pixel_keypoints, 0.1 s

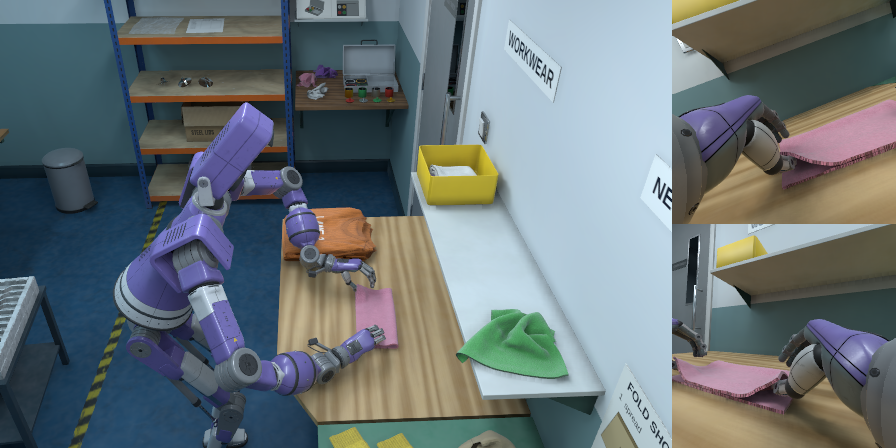R 109 348 1846, 43 2 90, 74 -58 -34, 31, tips 15 24 124, 21 70 125, 4 70 125, -12 70 121. L 103 219 2038, 58 79 19, -80 52 30, 31, tips 15 -24 124, 21 -70 125, 4 -70 125, -13 -69 122. Base. Camera 2141, 1 -83 -56

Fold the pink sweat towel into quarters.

R519672499528668499539659500t500501500i500499500m500500500r500500500 L509552499524596499534587500t500500500i500500500m500501500r500500500
